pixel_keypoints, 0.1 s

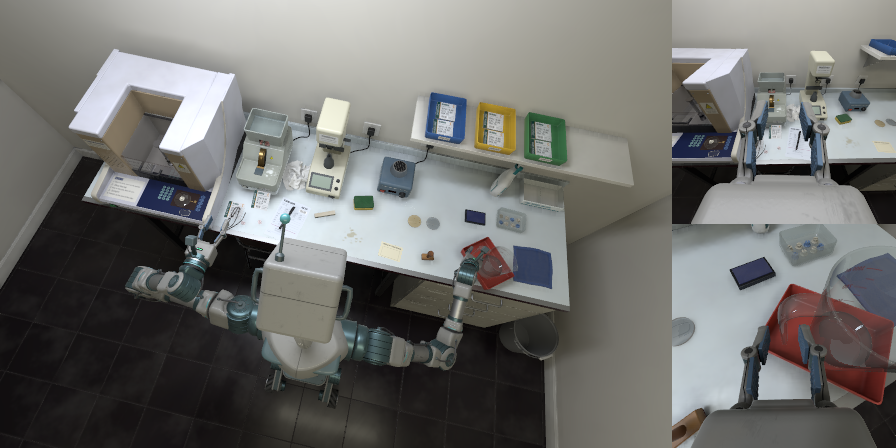R 617 128 1508, 49 -35 80, 79 57 -24, 37. L -367 -4 1053, 23 -81 54, 97 25 -3, 41. Base. Camera 1496, 5 -39 -92

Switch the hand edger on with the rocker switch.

R632565477631540478642551478 L365526531389484534376478534 B500500500
